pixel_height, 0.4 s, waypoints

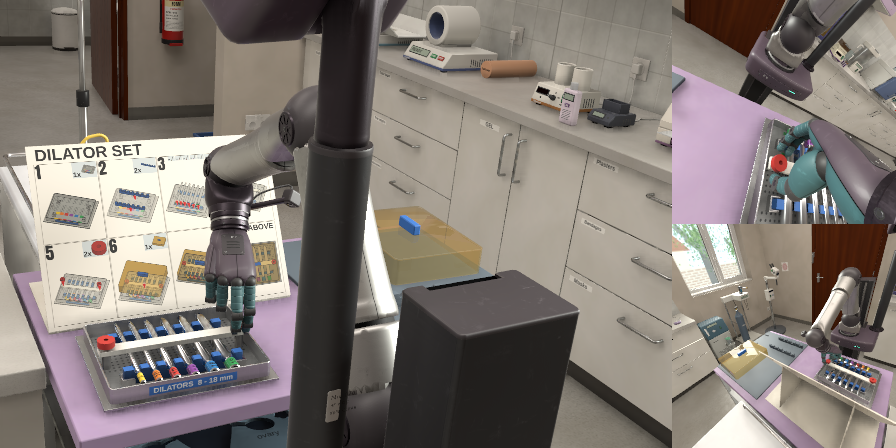R -99 622 1156, 0 100 0, 20 0 -98, 35, tips 15 22 124, 23 71 126, 6 72 126, -10 40 66, -21 40 59. Base. Camera 679, 3 36 93, 100 -8 0

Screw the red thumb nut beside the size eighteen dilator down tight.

R238317057500500500488t500505500i500493500m500493500r500500499l500500500 B500500500
